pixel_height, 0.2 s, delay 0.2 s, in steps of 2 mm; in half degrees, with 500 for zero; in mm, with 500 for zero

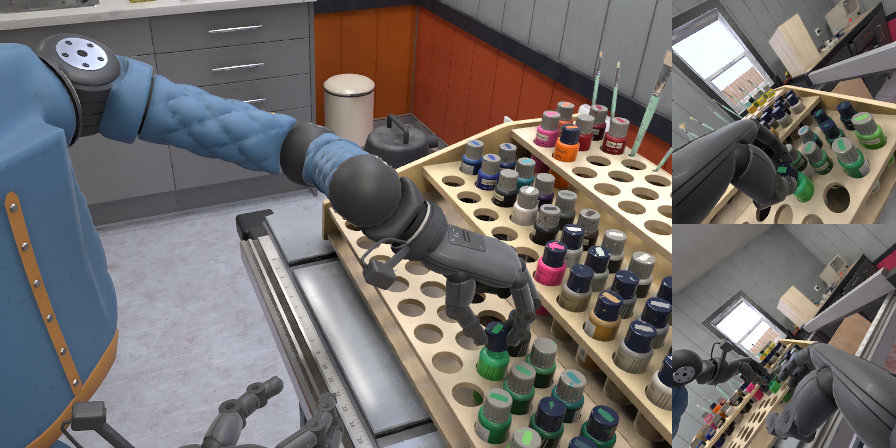R -39 490 446, 52 0 85, 85 -5 -52, 46, tips 17 16 123, 26 78 124, 6 79 124, -15 79 121. L 173 487 541, 23 97 -2, -97 23 3, 16, tips 17 -31 123, 25 -64 124, 6 -63 124, -14 -43 56. Camera 1510, 0 54 84, 100 0 0

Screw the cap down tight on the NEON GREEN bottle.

R297400510500500500501t500500500i500500500m500500500r500500500 L497332510500500505485t505463482i498519493m500518491r500501500
